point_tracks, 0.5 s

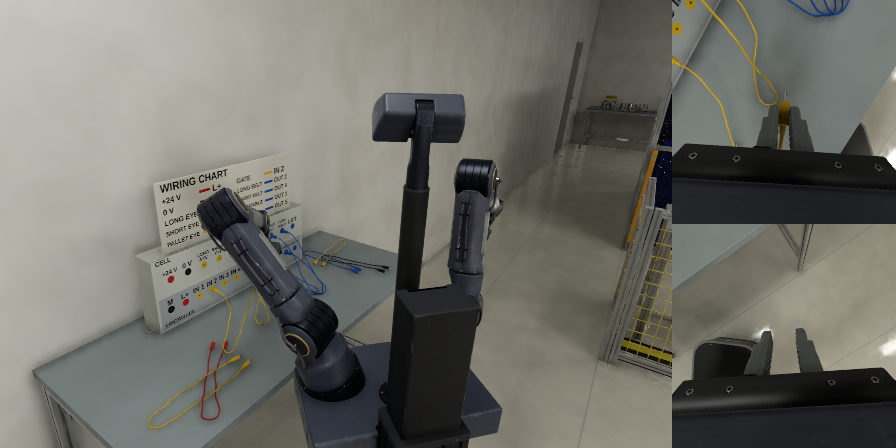R 439 105 1496, -19 73 65, 90 -14 42, 26. L -227 154 1418, 5 72 69, 99 8 -15, 11. Base. Camera 890, 2 -93 -37
0: (474.8, 228.1, 1.418)
1: (455.9, 254.3, 1.487)
2: (466.2, 252.0, 1.506)
10: (260.2, 244.8, 1.335)
11: (270.8, 270.3, 1.415)
12: (261.7, 269.4, 1.420)
base: (0.000, 0.000, 0.000)

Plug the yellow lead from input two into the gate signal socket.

0: (474.8, 228.1, 1.418)
1: (455.9, 254.3, 1.487)
2: (466.1, 252.0, 1.506)
10: (274.0, 245.1, 1.434)
11: (272.1, 263.0, 1.531)
12: (266.6, 263.9, 1.523)
